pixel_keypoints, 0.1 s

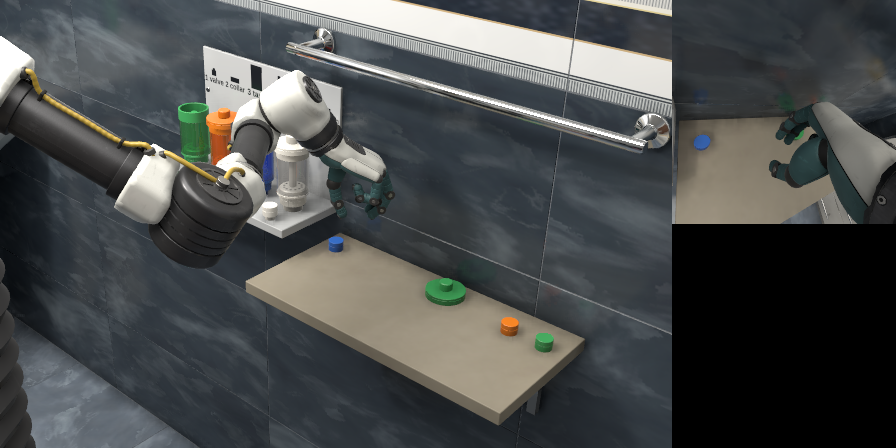R 33 -23 1411, -3 86 51, 98 -7 17, 30, tips 15 24 124, 24 69 125, 7 70 125, -10 40 65, -21 39 59. Base. Camera 760, 2 -89 -46

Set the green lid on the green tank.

R555400495536501498565500495i500500500m500500500r500500500l500500500
